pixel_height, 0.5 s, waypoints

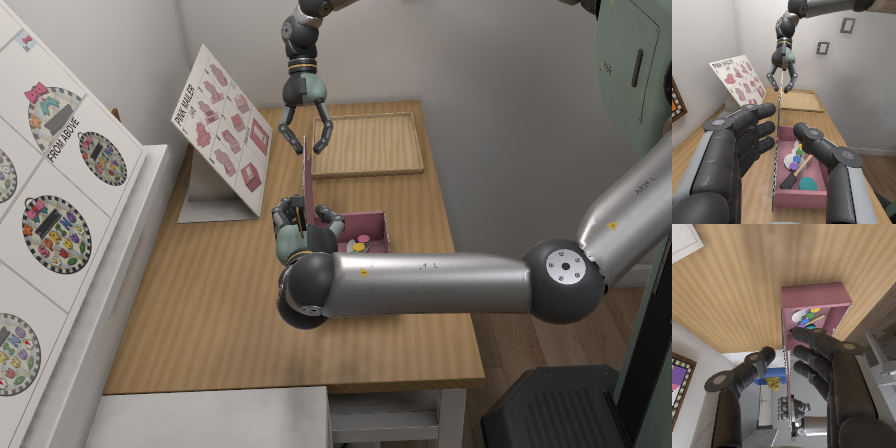R -98 682 1178, 2 83 -56, 100 -1 3, 20, tips 0 -19 144, 23 18 146, 0 18 146, -23 18 146. L -82 625 863, -3 11 99, 100 0 3, 20, tips 0 20 145, 23 -18 146, 0 -18 146, -23 -17 146. Base. Camera 890, -4 60 80, 100 6 0

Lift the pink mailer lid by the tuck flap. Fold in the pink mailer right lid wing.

R309169168500500500501t500500500i500500500m500499500r500500500 L309199260500500500501t500500500i500500500m500500500r500500500
